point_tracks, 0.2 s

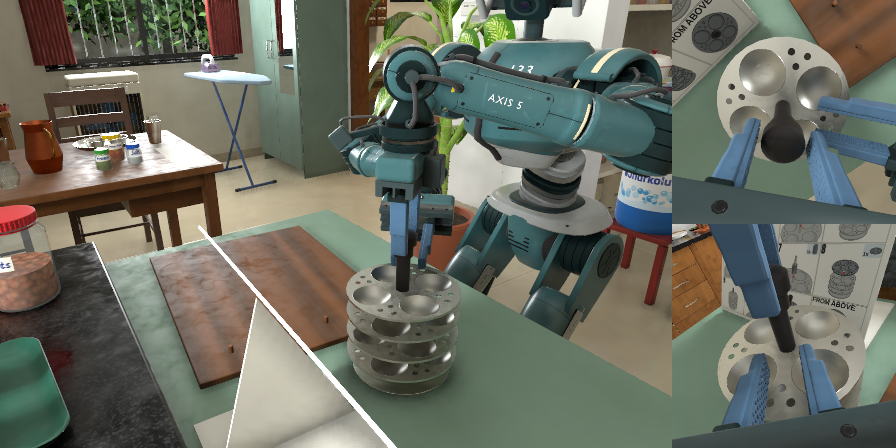R 105 47 715, -24 67 -71, -96 -7 25, 28. L 91 18 655, 3 92 38, 39 -36 85, 42. Base. Camera 1270, -3 -92 -38
0: (417.9, 202.5, 0.800)
1: (424.8, 257.4, 0.709)
2: (391.6, 254.4, 0.721)
10: (406.6, 147.4, 0.610)
11: (410.1, 228.3, 0.681)
12: (397.3, 246.3, 0.629)
base: (0.000, 0.000, 0.000)

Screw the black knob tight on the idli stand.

0: (418.0, 202.5, 0.800)
1: (424.8, 257.4, 0.709)
2: (391.6, 254.4, 0.721)
10: (406.6, 147.7, 0.610)
11: (409.9, 228.5, 0.682)
12: (397.8, 246.6, 0.629)
